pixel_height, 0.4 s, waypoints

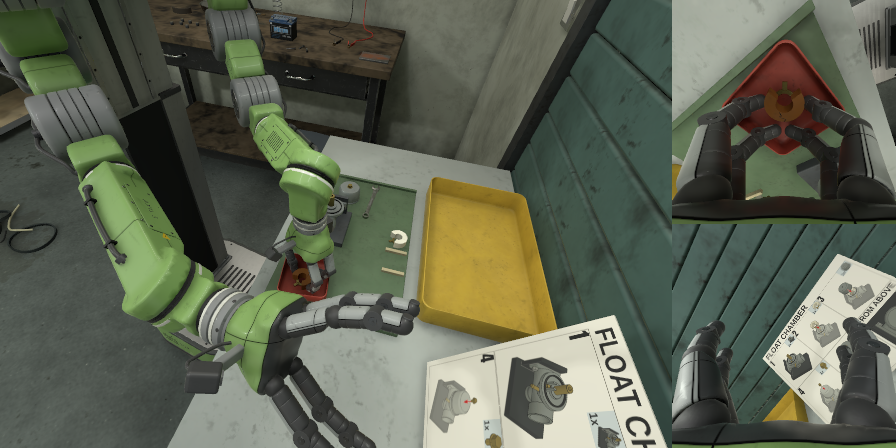R 56 298 86, 89 -11 -44, -18 80 -57, 126, tips 18 -74 147, 18 74 147, -18 74 147, -18 -74 147. L -18 559 387, 0 100 0, -63 0 78, 37, tips 19 27 146, 18 -27 147, -18 -10 142, -18 9 142. Base. Camera 591, 5 72 69, 100 -7 0

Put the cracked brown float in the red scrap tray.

R377390293t500500500i500500500m500500500r500500500 L308272032500500500505t500502500i500497500m500501500r500500500 B500500500
